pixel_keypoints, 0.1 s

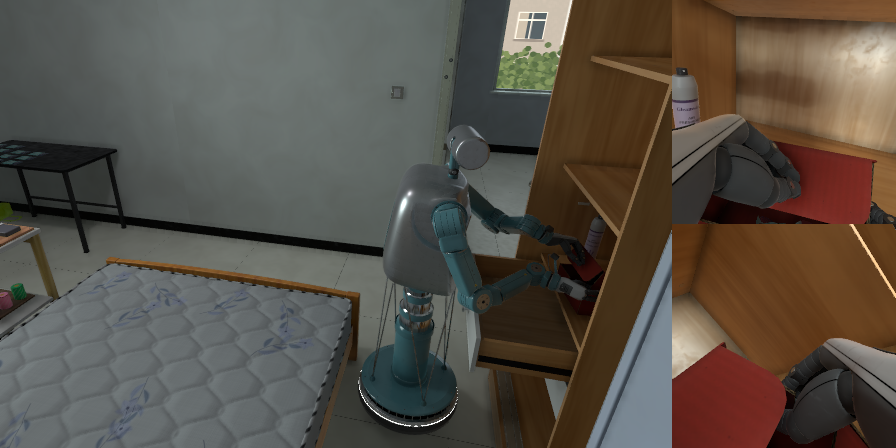R 942 244 1525, 99 13 8, 2 42 -91, 0, tips 14 38 124, 21 51 124, 4 52 125. L 904 141 1588, 37 87 -31, -91 28 -31, 0, tips 15 -43 125, 21 -54 125, 4 -49 124. Base. Camera 1118, 1 -90 -44

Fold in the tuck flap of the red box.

R730595500760598500763603500t503513495i499493497m501495497 L725517502741560502745557502t500496499i500503499m500501500 B500500500
